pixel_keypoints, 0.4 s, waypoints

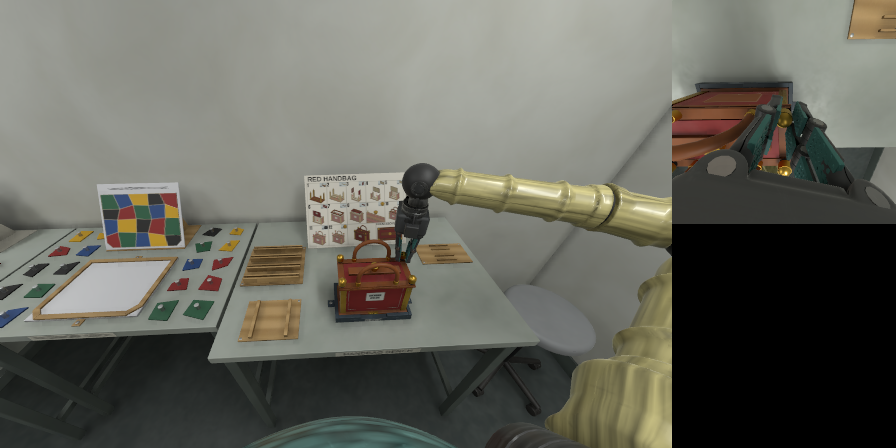R 203 85 671, 0 80 59, 97 15 -20, 17. Base. Camera 647, 0 -80 -59

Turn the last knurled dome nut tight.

R574492498564538504568544494 B500500500
